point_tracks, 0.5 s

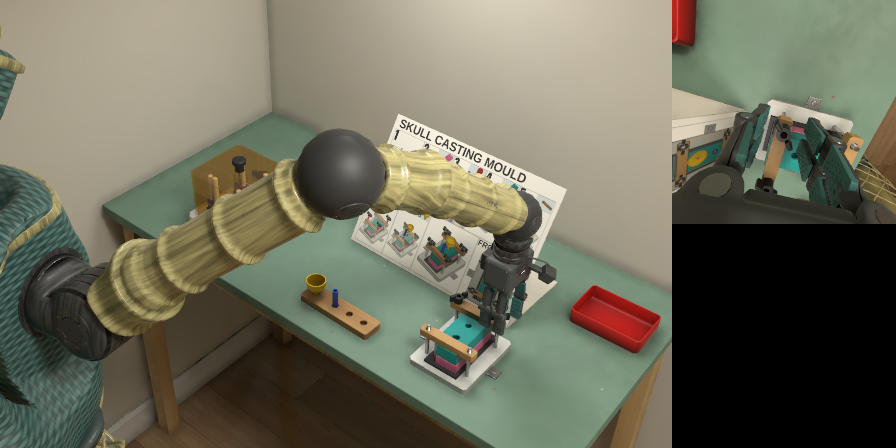R 309 168 1643, 0 79 61, -67 45 -59, 46. Base. Camera 1230, 0 -80 -60
0: (507.6, 263.8, 1.570)
1: (509.7, 304.0, 1.663)
2: (490.0, 322.1, 1.624)
base: (0.000, 0.000, 0.000)

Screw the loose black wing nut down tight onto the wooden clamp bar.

0: (506.0, 262.3, 1.571)
1: (497.7, 306.7, 1.655)
2: (499.6, 316.3, 1.634)
